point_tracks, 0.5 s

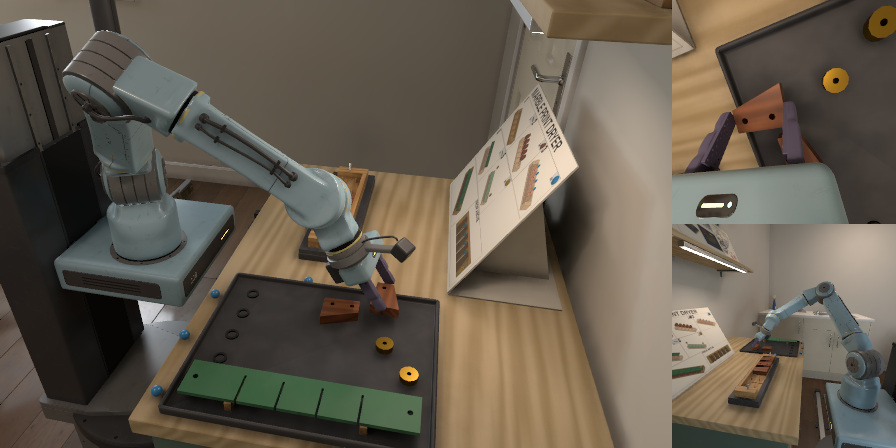R 68 121 808, 49 81 33, -29 50 -81, 58. Base. Camera 575, 2 -85 -53
0: (341.5, 239.1, 0.769)
1: (383.4, 285.3, 0.840)
2: (372.5, 316.2, 0.777)
base: (0.000, 0.000, 0.000)

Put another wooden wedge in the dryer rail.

0: (339.6, 190.0, 0.792)
1: (381.1, 244.9, 0.849)
2: (364.0, 266.7, 0.797)
